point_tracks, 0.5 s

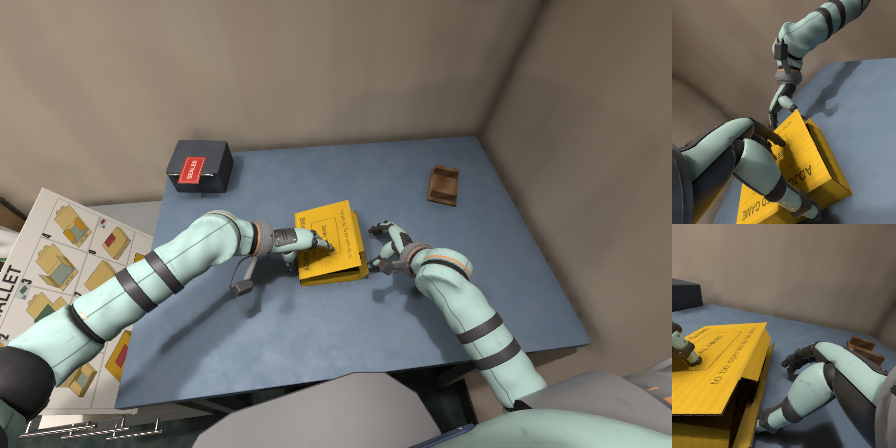R 77 50 678, -57 31 76, 17 -86 49, 70, tips 13 -2 105, 17 81 106, 4 80 105. L -44 65 634, 31 44 84, -89 44 10, 55, tips 13 11 103, 13 -77 106, 5 -37 62. Base. Head -17 50. Camera 1390, 3 -57 -82
0: (413.7, 229.7, 0.587)
1: (368.5, 265.9, 0.656)
2: (373.5, 228.3, 0.700)
3: (0.013, -0.002, 0.105)
4: (0.017, 0.081, 0.106)
5: (0.004, 0.080, 0.105)
10: (286.4, 230.1, 0.533)
11: (296.5, 263.6, 0.637)
12: (329.6, 247.4, 0.630)
13: (0.013, 0.011, 0.103)
14: (0.013, -0.077, 0.106)
15: (0.005, -0.037, 0.062)
base: (0.000, 0.000, 0.000)
head: (-0.296, 0.875)

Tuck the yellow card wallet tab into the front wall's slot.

0: (404.0, 232.6, 0.580)
1: (358.7, 266.2, 0.653)
2: (367.2, 228.7, 0.695)
10: (293.0, 231.4, 0.541)
11: (299.0, 265.0, 0.645)
12: (332.5, 249.5, 0.640)
13: (0.012, 0.010, 0.103)
14: (0.014, -0.079, 0.106)
15: (0.005, -0.036, 0.062)
head: (-0.294, 0.874)
